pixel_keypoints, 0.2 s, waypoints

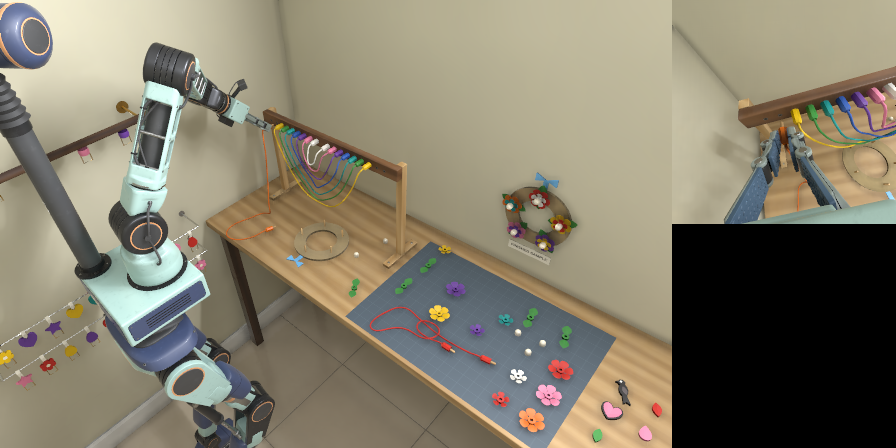R -240 -325 1609, 54 18 83, 72 41 -56, 14. Base. Camera 1123, -7 -76 -65

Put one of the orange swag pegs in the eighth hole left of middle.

R402332500425350498429353502 B500500500
